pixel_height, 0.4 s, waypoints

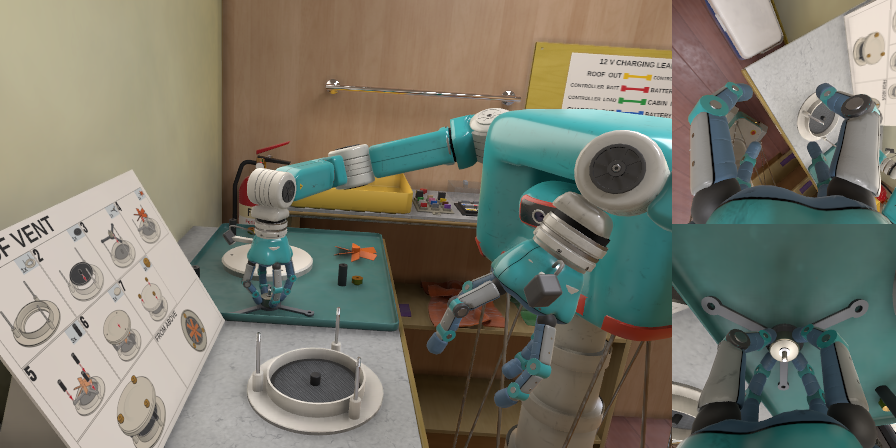R -102 430 915, 0 100 0, 90 0 44, 29, tips 0 -20 124, 22 0 124, 0 22 124, -21 0 124. L 156 264 452, -46 89 5, -84 -42 -33, 90, tips 0 52 124, 51 0 123, 0 -51 123, -51 0 123. Base. Camera 454, 2 29 96, 100 -6 0

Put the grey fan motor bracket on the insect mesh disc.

R268286044500499500482t500516491i476500486m500476486r524500486 L476355190500500500501t500500500i500500500m500500500r500500500 B500500500
